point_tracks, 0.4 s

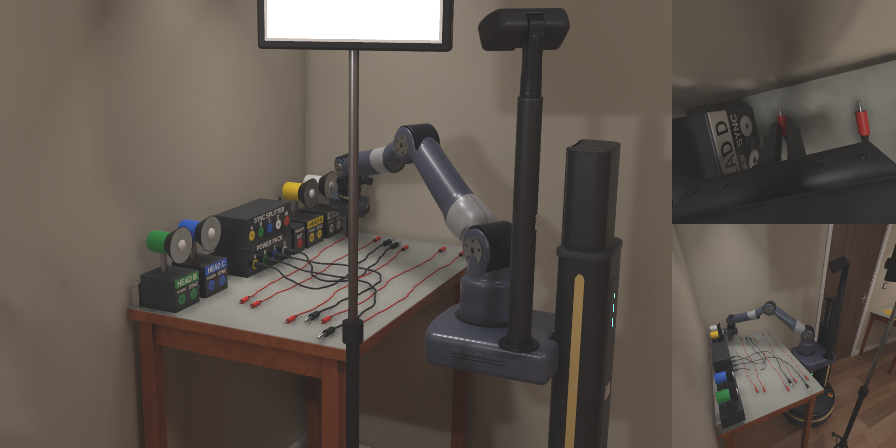R 40 20 2943, 1 83 55, 91 22 -35, 10. Base. Camera 1563, 0 -97 -25
0: (348.4, 195.5, 2.877)
1: (343.8, 228.8, 2.948)
2: (353.2, 231.1, 2.938)
base: (0.000, 0.000, 0.000)

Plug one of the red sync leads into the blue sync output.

0: (348.1, 178.1, 2.853)
1: (343.5, 212.3, 2.922)
2: (350.1, 213.6, 2.918)
